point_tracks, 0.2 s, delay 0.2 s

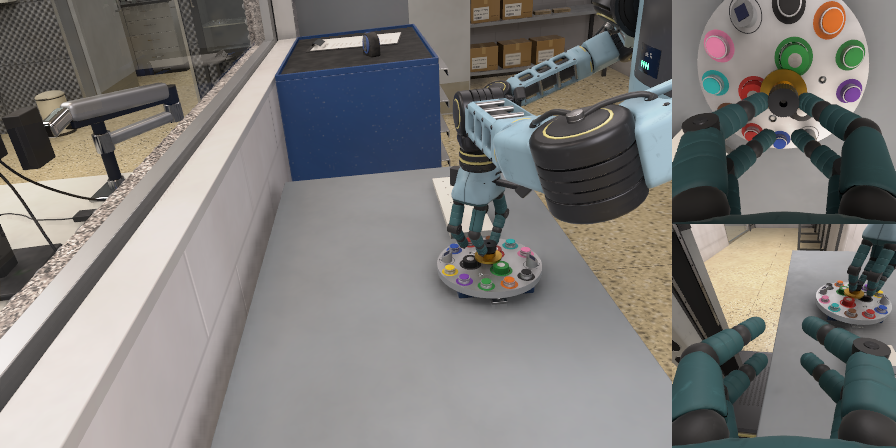R 393 -133 1070, 10 68 -73, -99 13 -1, 30, tips 19 -23 131, 19 23 131, -19 23 131, -19 -23 131. L 238 26 902, 11 88 46, -68 40 -61, 21, tips 19 18 131, 19 -19 131, -19 -15 130, -19 15 130. Base. Camera 531, -11 -88 -46
0: (512.4, 123.3, 1.157)
1: (545.1, 154.5, 1.070)
2: (520.4, 157.8, 1.070)
3: (0.019, -0.023, 0.131)
4: (0.019, 0.023, 0.131)
5: (-0.019, 0.023, 0.131)
6: (-0.019, -0.023, 0.131)
10: (477.7, 172.6, 0.847)
11: (470.6, 244.1, 0.889)
12: (483.5, 233.6, 0.914)
13: (0.019, 0.018, 0.131)
14: (0.019, -0.019, 0.131)
15: (-0.019, -0.015, 0.130)
16: (-0.019, 0.015, 0.130)
base: (0.000, 0.000, 0.000)

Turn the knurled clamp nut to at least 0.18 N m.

0: (512.3, 123.3, 1.157)
1: (544.9, 154.5, 1.070)
2: (520.4, 157.8, 1.070)
10: (488.2, 169.9, 0.851)
11: (479.6, 235.9, 0.909)
12: (494.1, 235.8, 0.904)
13: (0.019, -0.002, 0.122)
14: (0.019, 0.011, 0.117)
15: (-0.019, 0.010, 0.118)
16: (-0.019, -0.008, 0.118)
